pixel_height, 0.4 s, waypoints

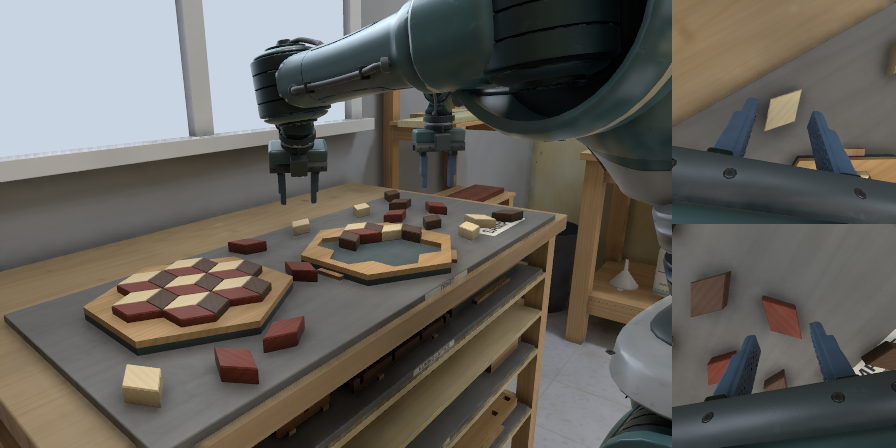R 229 230 1121, 0 100 0, 100 0 7, 51. L -82 227 985, -5 92 38, 99 1 12, 51. Base. Camera 314, -1 28 96, 100 2 0

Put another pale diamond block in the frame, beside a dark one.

R436181085 L300217041500499499500
